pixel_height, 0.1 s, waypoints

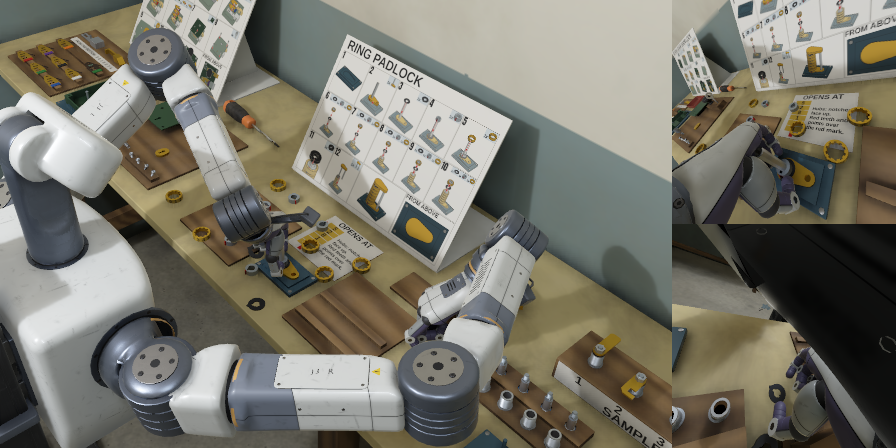R 180 934 799, 2 99 -16, -100 0 -10, 23, tips 16 21 107, 17 73 108, 6 44 74, -10 40 66, -21 39 59. L -84 931 1006, 14 99 -2, -9 0 -100, 19, tips 17 -23 106, 17 -71 107, 6 -44 79, -10 -41 64, -21 -39 58. Base. Camera 952, 1 64 77, 100 -1 0

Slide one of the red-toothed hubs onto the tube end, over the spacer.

R440352019500500500501t500500500m500500499r500500500l500500500 L281246056500501501499t500500500i499500500m500500499r500500501l500500500
